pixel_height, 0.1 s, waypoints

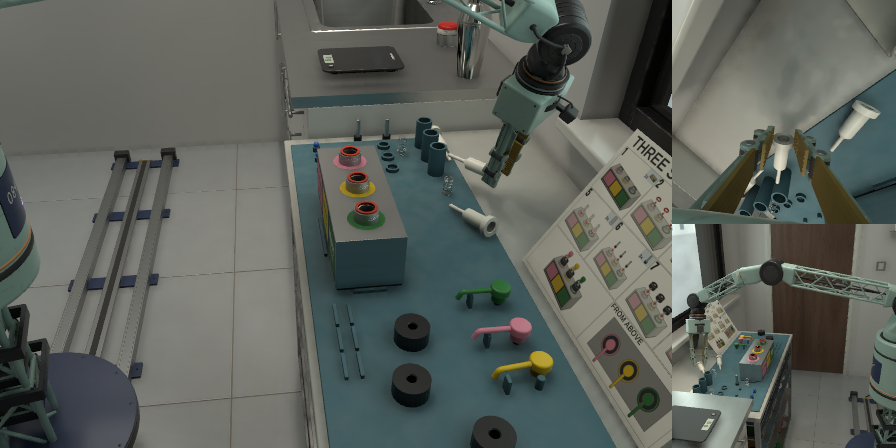R 342 641 1093, -9 95 30, -70 16 -70, 39. Base. Camera 716, 0 58 81, 100 0 0

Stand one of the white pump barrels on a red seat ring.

R499158100500500501462 B500500500
